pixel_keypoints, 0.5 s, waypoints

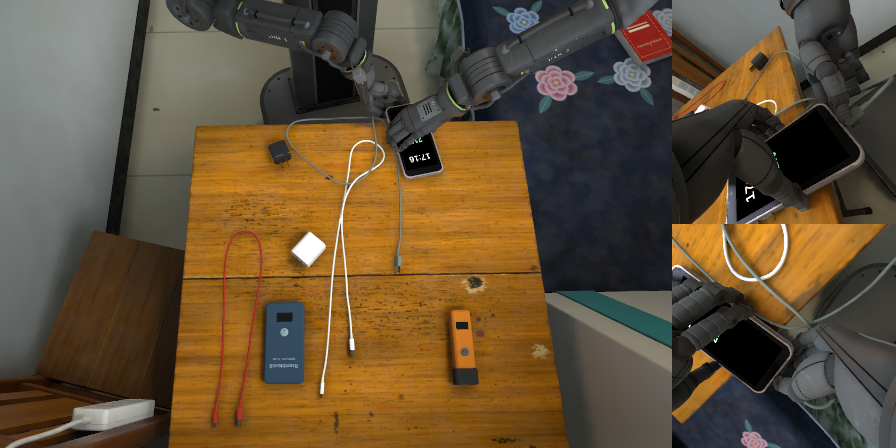R 134 -250 1026, 95 15 28, -32 51 80, 11, tips 12 38 102, 17 74 105, 3 49 105, -9 36 47, -18 35 42. L 151 -186 1003, -2 28 96, 96 -26 9, 73, tips 6 4 104, 17 -81 105, 2 -82 105, -10 -83 102, -23 -74 92. Base. Camera 1551, 0 -34 -94

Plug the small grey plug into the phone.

R508285495564300506560308499t501510496i500500500m501492496r500500500l500500500 L585314500593353500556367501t507475502i501515501m501508501r500505501l500499500 B500500500
